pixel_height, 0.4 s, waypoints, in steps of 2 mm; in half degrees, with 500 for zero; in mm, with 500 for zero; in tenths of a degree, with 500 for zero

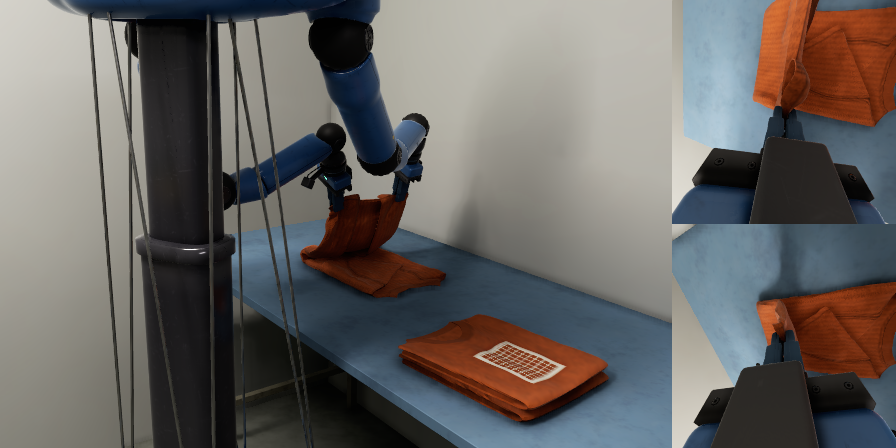R 185 428 1909, -13 93 36, 53 37 -77, 7. L 7 428 1786, 7 88 48, 53 37 -76, 7. Base. Camera 1435, 0 26 97, 100 -1 0

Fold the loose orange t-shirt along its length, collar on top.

R406208488499499503499 L344219487499500501498 B500500500
